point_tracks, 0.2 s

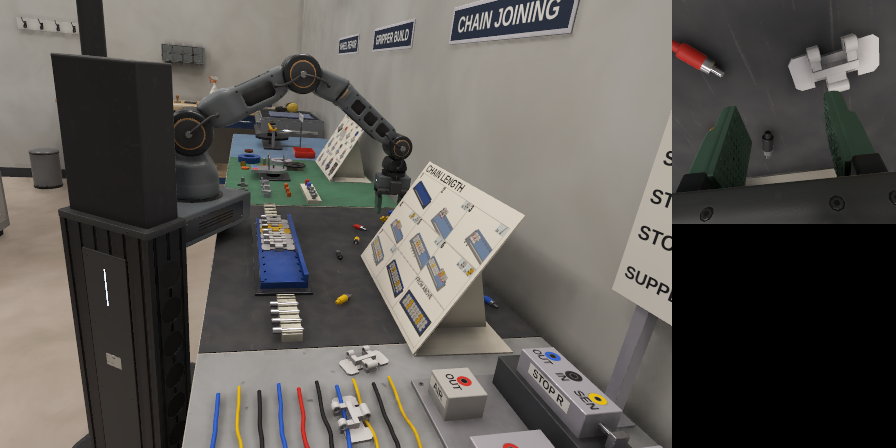R 159 -46 1298, -9 94 33, 99 4 15, 56. Base. Camera 456, 8 -94 -33
0: (393.0, 168.6, 1.258)
1: (375.4, 207.1, 1.292)
2: (400.0, 208.2, 1.303)
base: (0.000, 0.000, 0.000)

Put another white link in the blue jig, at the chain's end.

0: (408.5, 174.8, 1.246)
1: (391.1, 214.2, 1.275)
2: (414.9, 214.2, 1.294)
